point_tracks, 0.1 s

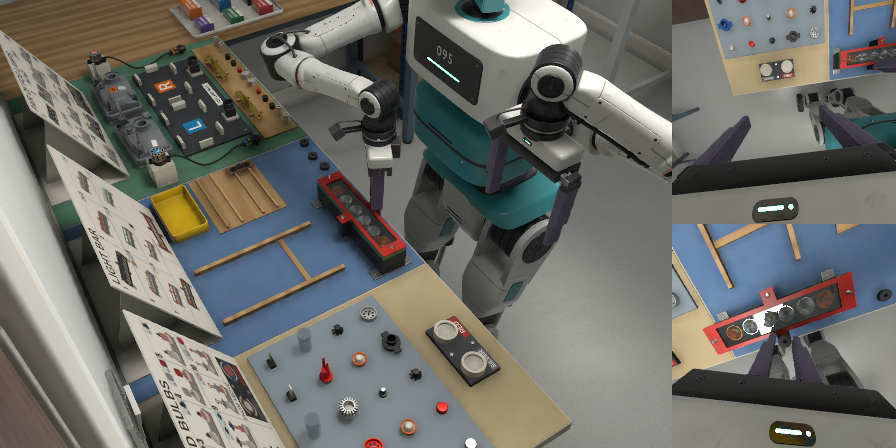R 88 -56 1449, 2 70 71, -4 -71 70, 31. L 301 -23 1081, 2 70 72, -51 -61 61, 128. Base. Camera 1908, -2 -70 -72
0: (376.5, 154.3, 1.363)
1: (376.2, 205.1, 1.431)
2: (374.4, 189.2, 1.466)
10: (534.7, 151.9, 0.995)
11: (490.7, 182.9, 1.126)
12: (552.6, 237.4, 1.036)
base: (0.000, 0.000, 0.000)

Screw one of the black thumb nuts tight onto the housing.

0: (376.9, 154.3, 1.363)
1: (381.7, 203.9, 1.433)
2: (369.1, 190.3, 1.464)
